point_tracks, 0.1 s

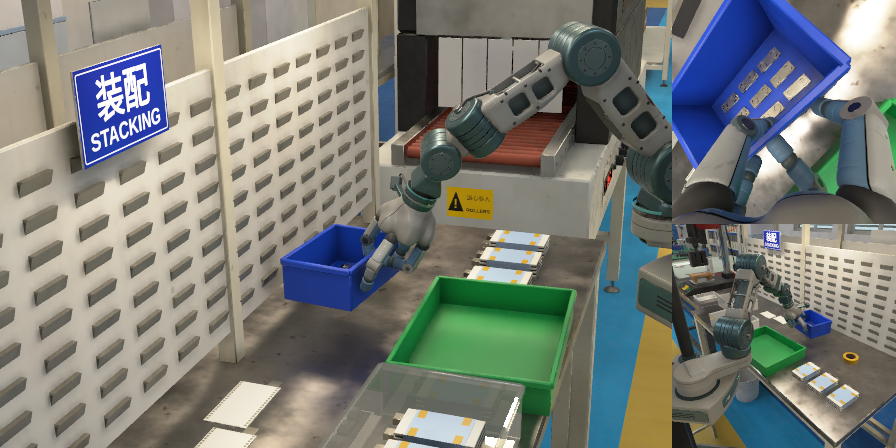R 85 87 1750, -35 78 51, 80 54 -26, 0, tips 0 -22 162, 60 0 157, 0 -14 131, -60 0 157. Camera 798, -3 -94 -34
0: (407.0, 218.8, 1.689)
1: (376.9, 267.3, 1.753)
2: (385.8, 273.3, 1.748)
3: (0.000, -0.022, 0.162)
4: (0.060, 0.000, 0.157)
5: (0.000, -0.014, 0.131)
6: (-0.060, 0.000, 0.157)

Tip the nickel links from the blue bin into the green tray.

0: (412.4, 217.3, 1.667)
1: (384.7, 264.7, 1.739)
2: (392.9, 271.2, 1.731)
3: (0.000, -0.002, 0.153)
4: (0.060, 0.000, 0.158)
5: (0.000, -0.023, 0.121)
6: (-0.060, 0.000, 0.158)
